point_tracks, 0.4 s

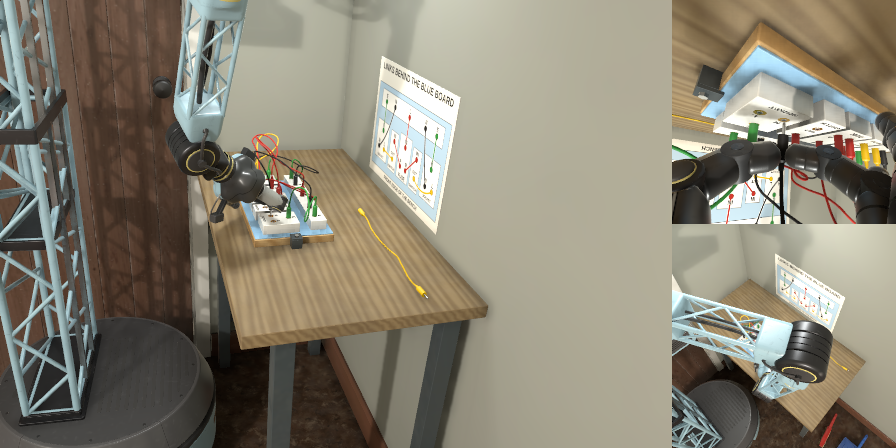R -151 -47 1279, 41 35 84, -80 -30 51, 3, tips 0 -15 158, 30 95 176, 0 11 160, -30 99 175. Camera 616, 8 -89 -44
0: (238.9, 180.4, 1.178)
1: (272.1, 203.7, 1.273)
2: (264.5, 200.8, 1.285)
3: (0.000, -0.015, 0.158)
4: (0.030, 0.095, 0.176)
5: (0.000, 0.011, 0.160)
6: (-0.030, 0.099, 0.175)

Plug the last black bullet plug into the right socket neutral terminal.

0: (239.0, 183.3, 1.180)
1: (271.6, 206.1, 1.277)
2: (264.9, 203.5, 1.287)
3: (0.000, 0.000, 0.148)
5: (0.000, -0.012, 0.144)
